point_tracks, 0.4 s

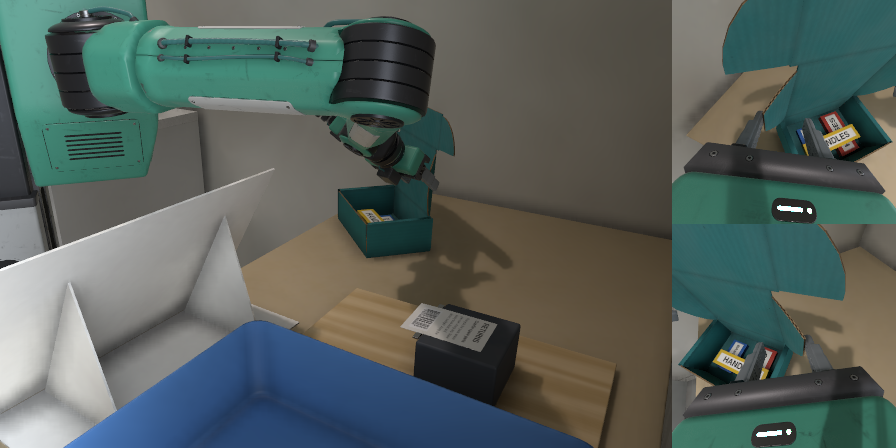R 168 -88 1116, 56 36 74, 70 27 -66, 57. L 100 -185 1354, 76 64 7, -24 38 -89, 57. Base. Camera 511, 0 -93 -38
0: (389.3, 152.2, 1.027)
1: (403.7, 175.3, 1.141)
2: (434.2, 183.5, 1.090)
10: (338.3, 115.0, 1.346)
11: (373.0, 151.5, 1.320)
12: (378.6, 143.2, 1.388)
base: (0.000, 0.000, 0.000)

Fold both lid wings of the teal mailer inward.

0: (378.2, 147.7, 1.039)
1: (393.3, 170.8, 1.153)
2: (423.0, 178.6, 1.104)
10: (338.3, 111.4, 1.311)
11: (371.9, 151.6, 1.294)
12: (375.8, 143.3, 1.364)
